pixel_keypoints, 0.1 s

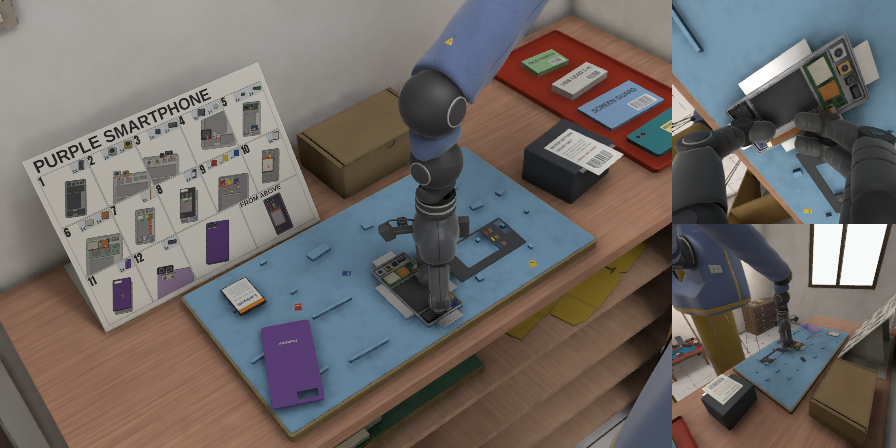R 160 109 1348, 8 75 66, -1 -66 75, 21, tips 0 -21 157, 15 21 157, -15 24 155. Camera 1034, -8 -73 -68

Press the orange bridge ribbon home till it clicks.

R596517498596611499595592493t500506498i500495500m500495503
